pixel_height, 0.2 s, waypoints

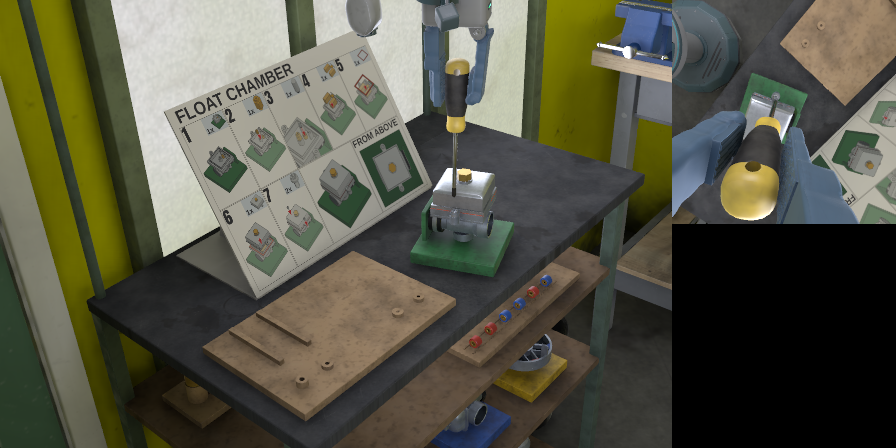R 115 466 1083, 0 100 0, -95 0 32, 32. Base. Camera 745, -3 52 85, 100 7 0

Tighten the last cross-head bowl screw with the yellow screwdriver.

R444081294500483500468 B500500500
